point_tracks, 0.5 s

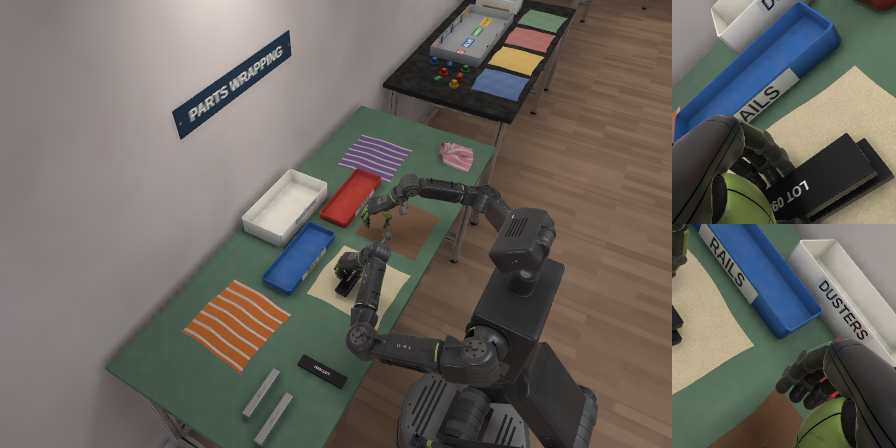R 152 4 1806, 1 69 73, -99 -8 8, 49, tips 15 15 124, 21 79 126, 4 79 125, -13 79 122, -28 81 109. L 56 177 1713, 1 69 72, 84 38 -38, 34, tips 15 -21 125, 21 -70 126, 4 -71 125, -12 -70 121, -28 -67 109. Base. Camera 1407, -1 -69 -73
0: (377.4, 201.0, 1.719)
1: (384.8, 224.7, 1.803)
2: (366.4, 223.3, 1.809)
3: (0.015, 0.015, 0.124)
4: (0.021, 0.079, 0.126)
5: (0.004, 0.079, 0.125)
6: (-0.013, 0.079, 0.122)
7: (-0.028, 0.081, 0.109)
10: (351.1, 251.0, 1.627)
11: (357.3, 276.1, 1.703)
12: (344.2, 269.6, 1.724)
13: (0.015, -0.021, 0.125)
14: (0.021, -0.070, 0.126)
15: (0.004, -0.071, 0.125)
16: (-0.012, -0.070, 0.121)
17: (-0.028, -0.067, 0.109)
base: (0.000, 0.000, 0.000)

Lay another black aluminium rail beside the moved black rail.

3: (0.015, 0.014, 0.124)
4: (0.021, 0.079, 0.125)
6: (-0.013, 0.080, 0.122)
10: (352.3, 250.4, 1.634)
11: (356.7, 274.4, 1.714)
12: (347.3, 269.7, 1.729)
13: (0.015, -0.046, 0.118)
14: (0.020, -0.056, 0.122)
15: (0.004, -0.063, 0.123)
16: (-0.013, -0.068, 0.121)
17: (-0.027, -0.067, 0.109)
